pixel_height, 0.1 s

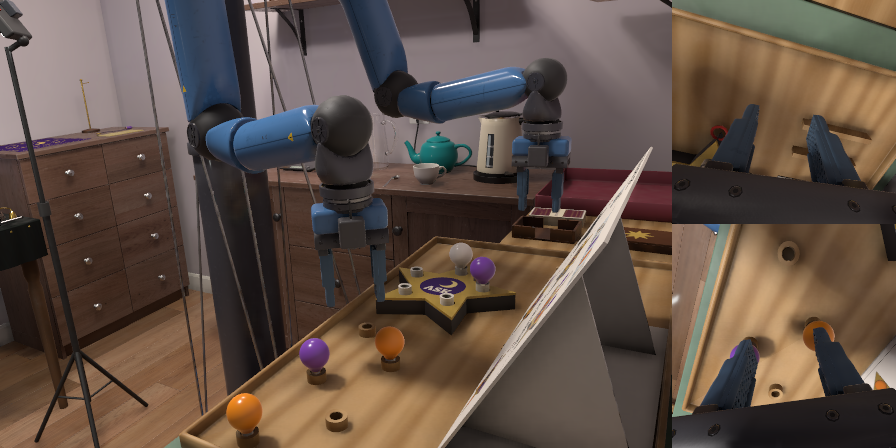R 4 306 699, 1 100 1, 100 -1 6, 56. L 358 288 1008, -1 100 0, 89 0 -46, 48. Base. Camera 417, -2 29 96, 100 7 0

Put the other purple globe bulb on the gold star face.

R322305107500462501500 L538203128 B500500500
